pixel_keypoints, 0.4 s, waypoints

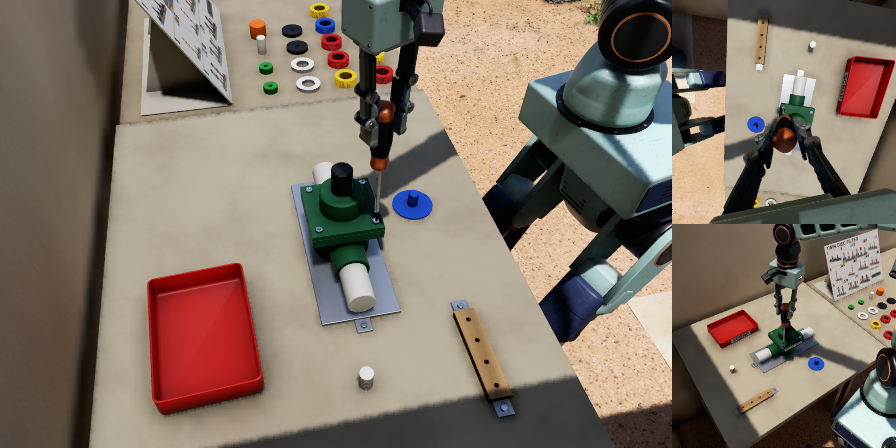R 60 -127 711, 0 68 74, -81 43 -40, 32. Base. Camera 717, 1 -67 -74

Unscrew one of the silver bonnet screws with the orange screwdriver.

R552215501562351481528343521 B500500500
